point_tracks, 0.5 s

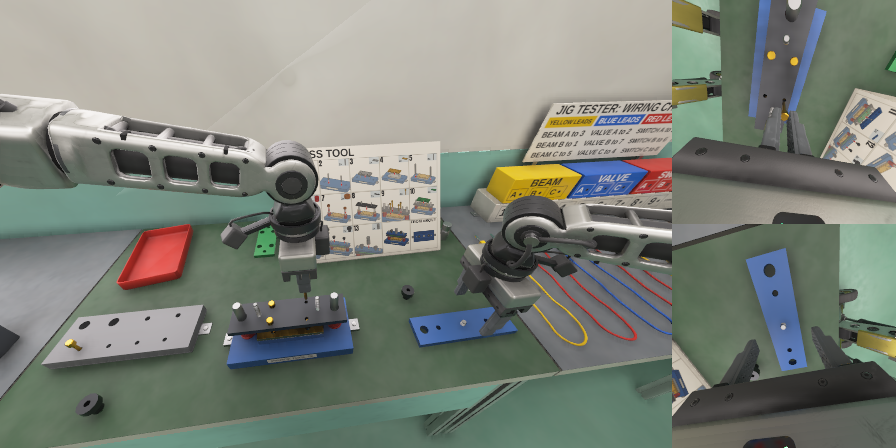R 265 162 442, 0 78 62, 14 62 -77, 74. L -55 101 406, 0 78 62, -12 -62 78, 10. Base. Camera 477, 0 -78 -62
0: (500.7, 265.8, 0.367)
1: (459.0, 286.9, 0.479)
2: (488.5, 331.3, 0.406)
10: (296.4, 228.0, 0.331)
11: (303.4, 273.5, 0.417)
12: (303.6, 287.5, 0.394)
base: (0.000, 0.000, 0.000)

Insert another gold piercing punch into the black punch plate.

10: (297.9, 246.0, 0.354)
11: (304.3, 287.8, 0.436)
12: (304.4, 297.0, 0.421)
